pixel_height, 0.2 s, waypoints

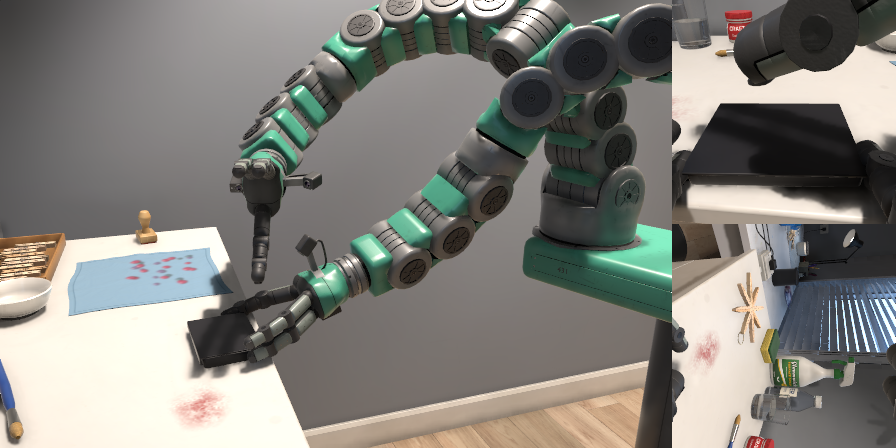R -104 205 695, 1 22 -97, 0 -97 -22, 126, tips 0 -75 146, 12 74 147, -12 74 147. L -124 351 703, -88 29 -38, -38 7 92, 108, tips 0 56 151, 12 -74 147, -12 -66 148. Camera 369, 0 28 96, 100 1 0

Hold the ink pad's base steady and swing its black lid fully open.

R255229156500499500500i500500500m500500500 L244325018500500500485t500481501m500525504
